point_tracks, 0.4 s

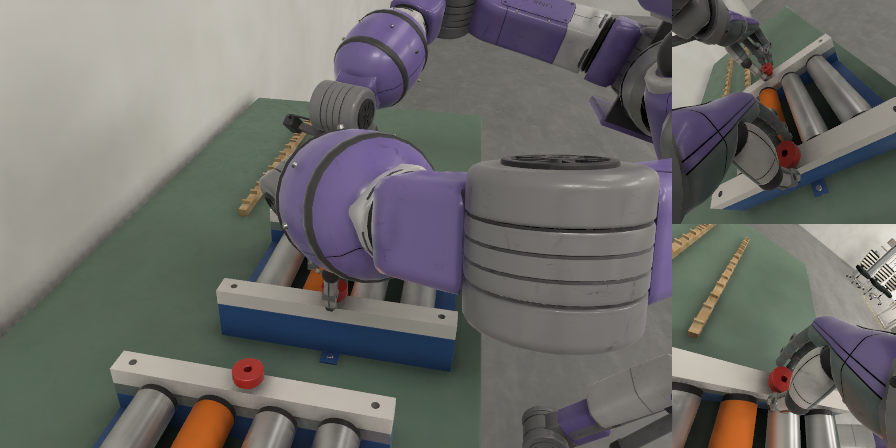R 47 -33 925, -1 86 51, 50 -44 75, 37, tips 15 21 125, 24 72 126, 6 73 126, -10 41 66. L -3 82 733, -1 87 50, -12 49 -86, 37, tips 15 -21 125, 24 -73 126, 6 -73 125, -10 -40 66. Base. Camera 1345, 1 -86 -51
0: (366.1, 133.9, 0.863)
1: (355.3, 210.2, 0.904)
2: (371.3, 195.8, 0.946)
3: (0.015, 0.021, 0.125)
4: (0.024, 0.072, 0.126)
5: (0.006, 0.073, 0.126)
6: (-0.010, 0.041, 0.066)
10: (333.4, 204.8, 0.673)
11: (329.9, 300.1, 0.708)
12: (335.5, 274.1, 0.757)
13: (0.015, -0.021, 0.125)
14: (0.024, -0.073, 0.126)
15: (0.006, -0.073, 0.125)
16: (-0.010, -0.040, 0.066)
base: (0.000, 0.000, 0.000)

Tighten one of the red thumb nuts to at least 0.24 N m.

0: (366.3, 133.9, 0.863)
1: (363.4, 211.4, 0.900)
2: (363.9, 194.6, 0.949)
3: (0.015, 0.020, 0.125)
6: (-0.010, 0.041, 0.065)
10: (334.8, 204.8, 0.672)
11: (341.6, 299.2, 0.710)
12: (327.0, 274.1, 0.756)
14: (0.024, -0.072, 0.126)
15: (0.006, -0.072, 0.126)
